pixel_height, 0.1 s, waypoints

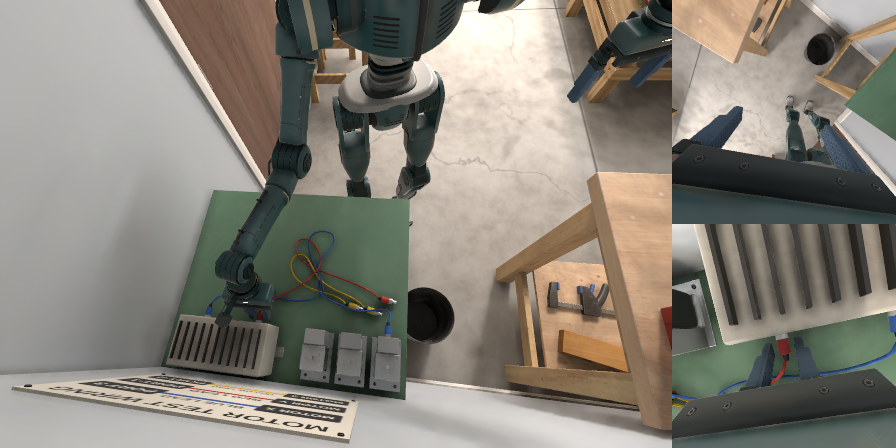R -277 792 99, -3 94 -34, -99 1 11, 29. L 453 468 455, 0 100 0, -97 0 -22, 110. Base. Camera 838, -9 91 39, 99 10 0

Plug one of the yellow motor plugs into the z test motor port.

R259313047500500500503 L606085371 B500500500
